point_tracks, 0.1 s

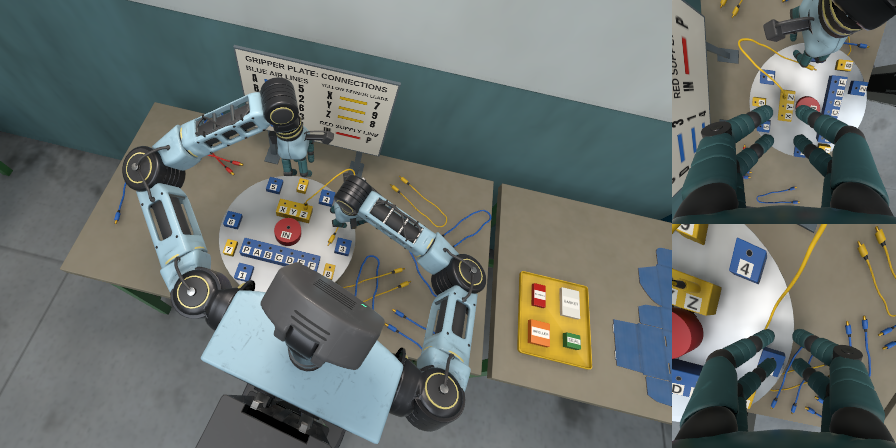R 38 -18 1074, 0 22 97, 99 -13 3, 17, tips 19 -17 131, 19 17 131, -19 17 131, -19 -17 131. L -82 -144 923, 11 40 91, -12 92 -38, 23, tips 19 20 131, 19 -19 131, -19 -19 131, -19 19 131. Base. Camera 1939, 7 -41 -91
0: (350.2, 205.3, 0.958)
1: (341.8, 217.6, 1.074)
2: (354.9, 215.9, 1.075)
3: (0.019, -0.017, 0.131)
4: (0.019, 0.017, 0.131)
5: (-0.019, 0.017, 0.131)
6: (-0.019, -0.017, 0.131)
10: (290.3, 133.6, 0.813)
11: (299.9, 171.3, 0.915)
12: (302.6, 156.3, 0.931)
13: (0.019, 0.020, 0.131)
14: (0.019, -0.019, 0.131)
15: (-0.019, -0.019, 0.131)
16: (-0.019, 0.019, 0.131)
base: (0.000, 0.000, 0.000)

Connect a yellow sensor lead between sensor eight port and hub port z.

0: (342.3, 195.6, 0.966)
1: (333.3, 213.3, 1.077)
2: (346.4, 215.3, 1.076)
10: (277.4, 132.6, 0.814)
11: (289.8, 170.5, 0.914)
12: (292.2, 155.3, 0.931)
14: (0.019, -0.020, 0.131)
15: (-0.019, -0.020, 0.131)
